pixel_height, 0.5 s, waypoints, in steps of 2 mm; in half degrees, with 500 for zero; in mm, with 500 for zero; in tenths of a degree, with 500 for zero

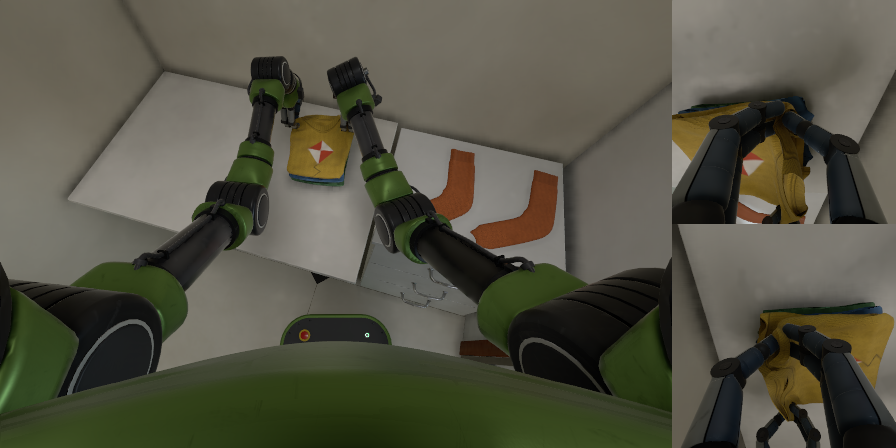R 39 676 627, 1 100 3, -16 4 -99, 1, tips 0 -11 147, 12 7 148, -12 7 147. L -130 701 663, 1 100 0, 30 0 95, 0, tips 0 7 142, 12 -8 144, -12 -8 144. Base. Camera 1572, 0 92 40, 100 0 0

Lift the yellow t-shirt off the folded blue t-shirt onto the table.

R348124448500500500499t500521489i500484492m500485493 L294120435500500500520t500513504i500489503m500490503 B500500500
